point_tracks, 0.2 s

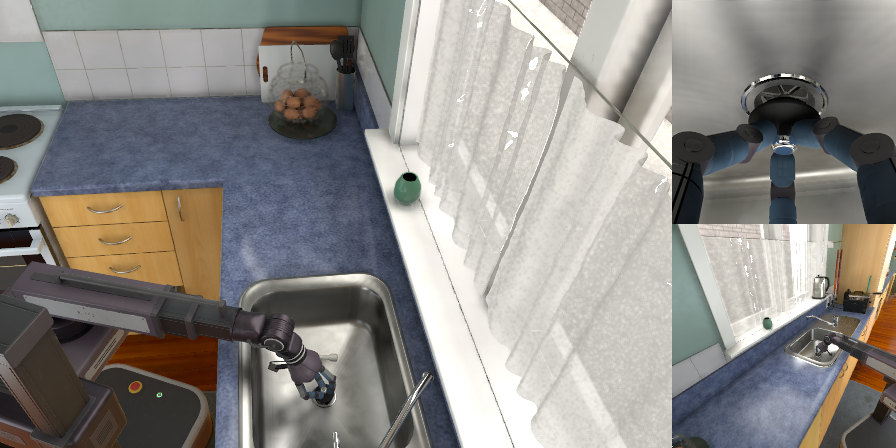R -34 432 1389, 42 72 56, 60 -68 42, 14, tips 0 -15 146, 13 8 147, -14 7 146. Camera 2045, 4 -73 -68
0: (301.3, 362.1, 1.323)
1: (318.2, 393.6, 1.382)
2: (326.1, 383.1, 1.396)
3: (0.000, -0.015, 0.146)
4: (0.013, 0.008, 0.147)
5: (-0.014, 0.007, 0.146)

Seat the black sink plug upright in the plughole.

0: (300.4, 361.4, 1.322)
1: (317.9, 393.7, 1.379)
2: (326.7, 381.9, 1.395)
3: (0.000, -0.017, 0.147)
4: (0.015, 0.009, 0.147)
5: (-0.016, 0.008, 0.146)
